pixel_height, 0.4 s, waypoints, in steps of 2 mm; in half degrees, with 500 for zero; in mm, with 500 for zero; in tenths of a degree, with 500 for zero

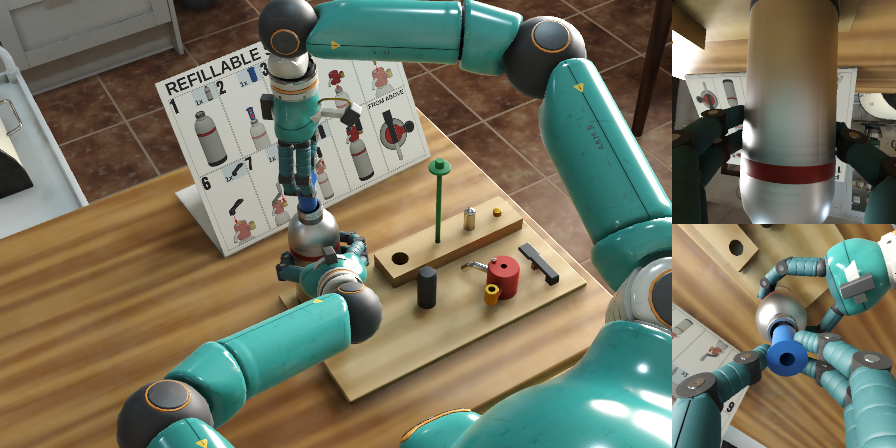R -91 817 901, 0 100 -4, -19 -4 -98, 15, tips 0 -16 145, 12 16 146, -12 15 146. L -83 956 899, -22 44 87, -97 1 -26, 64, tips 0 45 145, 12 -36 147, -12 -36 146. Base. Camera 1916, -4 71 71, 100 6 0

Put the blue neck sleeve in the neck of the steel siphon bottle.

R305183545500500500485t500513495i500489496m500490497 L318250480500500500486t500462491i500532491m500532491 B500500500
